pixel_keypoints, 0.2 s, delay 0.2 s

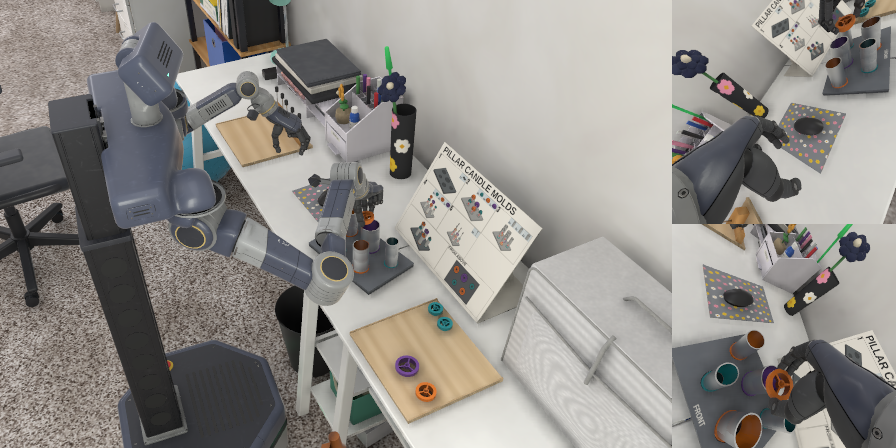R 80 -24 1838, 16 79 60, 30 -61 73, 40, tips 15 18 124, 24 74 125, 6 73 125, -10 43 55, -22 42 51. L -140 -228 2064, 1 77 64, -100 -4 7, 55, tips 15 -12 125, 24 -82 125, 6 -81 125, -10 -40 66, -22 -39 59. Base. Camera 1323, -1 -76 -65

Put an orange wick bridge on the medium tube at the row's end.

R506401532512462533517448527t501518496i499491498m500491497r500500500l500500500 L451337500439387500467388500t500500500i500499500m500500500r500500500l501499500 B500500500
